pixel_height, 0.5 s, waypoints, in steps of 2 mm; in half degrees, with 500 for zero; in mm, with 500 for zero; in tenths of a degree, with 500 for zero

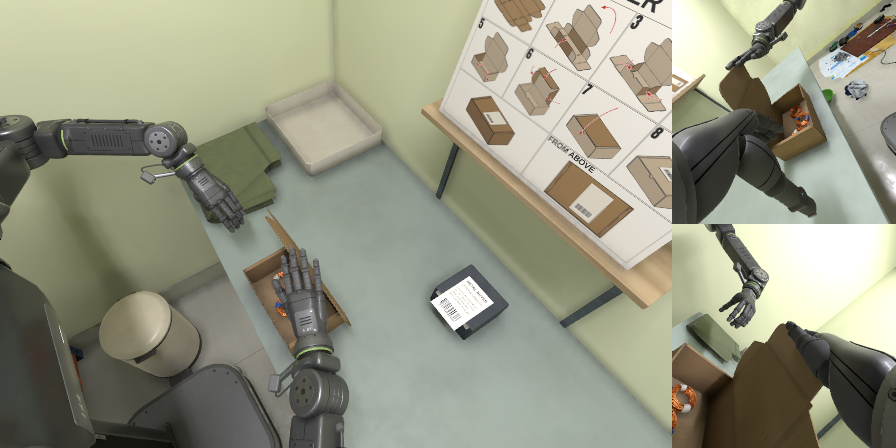R -76 661 272, -1 71 71, -27 -68 68, 26, tips 47 87 63, 23 121 82, 3 131 83, -15 125 77, -33 102 73. L -282 695 474, 10 99 -9, -74 14 66, 81, tips 13 11 103, 17 -89 104, 3 -89 105, -11 -90 102, -24 -88 86. Base. Camera 1650, -2 84 55, 100 2 0

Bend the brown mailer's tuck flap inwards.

R313297468518500472498t500500500i500500500m501496505r501495508l500502498 L220216477t500499501i500500501m500500500r500501500l500500500 B500500500
